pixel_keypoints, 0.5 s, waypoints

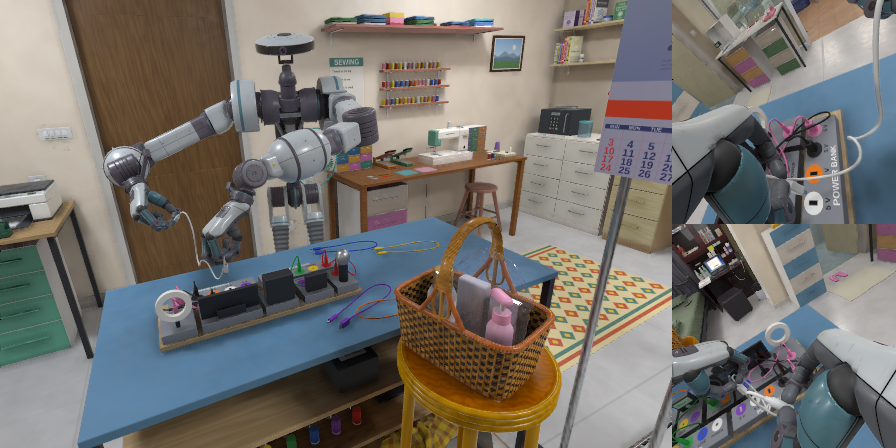R -474 -2 1113, 82 52 22, -13 55 -82, 0, tips 24 45 133, 27 69 135, 9 56 79. L -303 107 1037, 10 95 31, 60 -30 74, 0, tips 24 -49 134, 27 -70 136, 9 -55 82. Base. Camera 576, -4 -94 -35

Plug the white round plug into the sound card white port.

R304472505343500508339508501t502505498i501494497m500500500 L383507510395564512387570506t500497499i500503498m500500500 B500500500
